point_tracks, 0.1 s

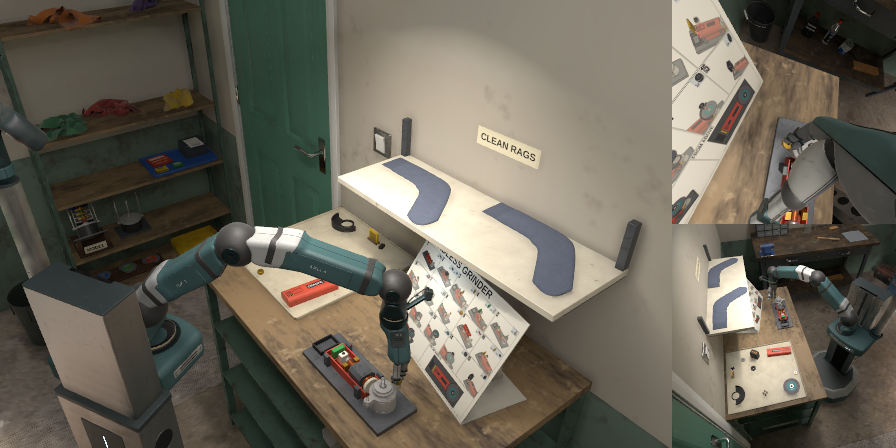R 148 314 1392, -2 35 94, 8 93 -35, 96, tips 15 -12 123, 21 105 125, 2 107 125. Base. Camera 1139, -2 -84 -54
0: (401.7, 343.8, 1.280)
1: (392.9, 327.8, 1.413)
2: (398.3, 375.8, 1.372)
3: (0.015, -0.012, 0.123)
4: (0.021, 0.105, 0.125)
5: (0.002, 0.107, 0.125)
base: (0.000, 0.000, 0.000)

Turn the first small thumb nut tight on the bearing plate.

0: (395.9, 345.0, 1.287)
1: (411.7, 331.7, 1.410)
2: (397.7, 377.5, 1.377)
4: (0.022, 0.106, 0.124)
5: (0.003, 0.115, 0.124)
